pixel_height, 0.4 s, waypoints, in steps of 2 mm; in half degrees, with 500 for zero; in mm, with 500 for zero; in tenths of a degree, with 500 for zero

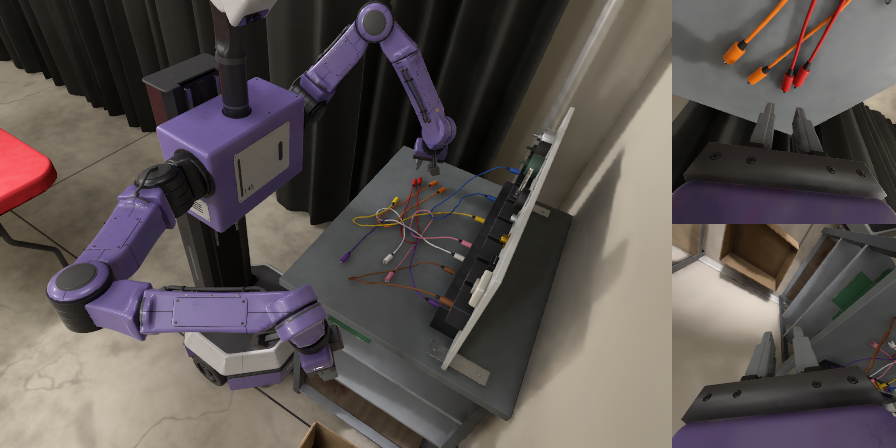R 46 742 345, 29 96 6, -20 0 98, 27. L 358 807 1072, 8 91 42, -98 0 17, 27. Base. Camera 1674, 6 72 69, 100 -8 0

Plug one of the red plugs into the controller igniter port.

R327364466 L420175409500507500500 B500500500
